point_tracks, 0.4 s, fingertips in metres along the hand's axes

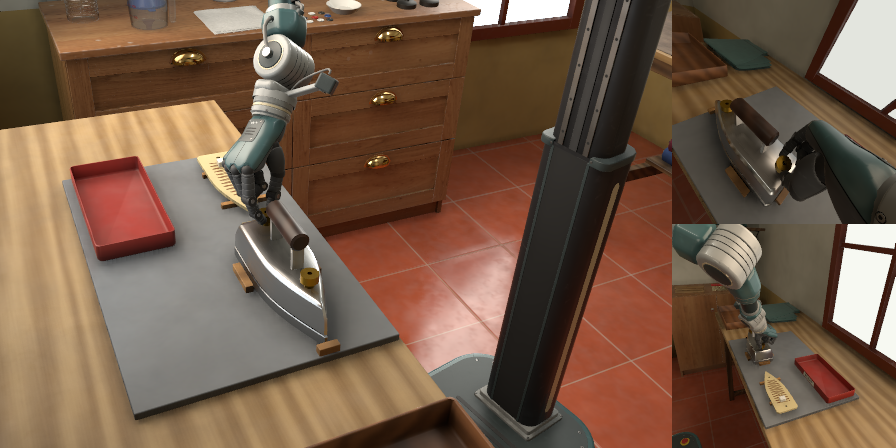R -99 -19 1055, 19 91 36, -66 39 -64, 4, tips 4 37 121, 17 66 125, 7 45 63, -10 43 56, -22 41 51. Base. Camera 669, 5 -83 -55
0: (249.7, 133.0, 1.012)
1: (274.2, 207.2, 1.063)
2: (262.7, 213.2, 1.048)
3 thumb: (0.004, 0.037, 0.121)
4 index: (0.017, 0.066, 0.125)
5 middle: (0.007, 0.045, 0.063)
6 ring: (-0.010, 0.043, 0.056)
7 little: (-0.022, 0.041, 0.051)
base: (0.000, 0.000, 0.000)

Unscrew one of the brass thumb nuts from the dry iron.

0: (248.4, 133.2, 1.009)
1: (273.3, 206.8, 1.062)
2: (261.9, 213.4, 1.046)
3 thumb: (0.004, 0.036, 0.121)
4 index: (0.016, 0.068, 0.125)
7 little: (-0.021, 0.041, 0.051)
